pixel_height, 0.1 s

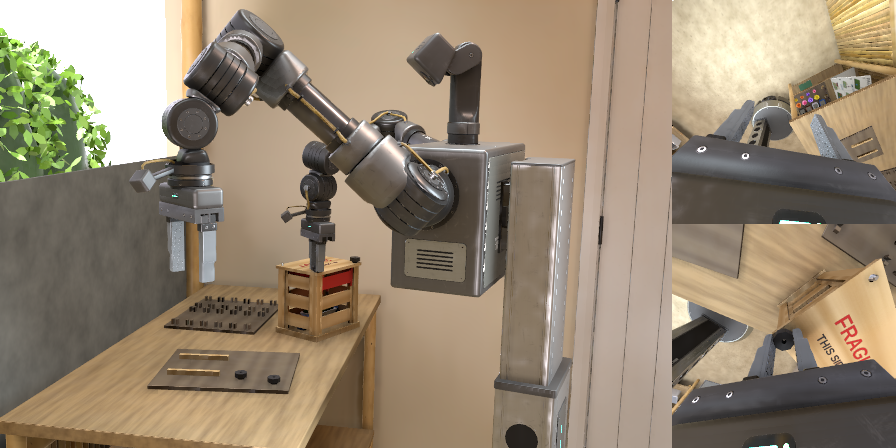R -43 415 1986, -1 100 0, -47 0 88, 26. L -205 236 1097, 1 100 0, -62 1 78, 80. Base. Camera 618, 0 15 99, 100 -2 0

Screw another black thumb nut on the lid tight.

R316267198500509500475 L191267383 B500500500
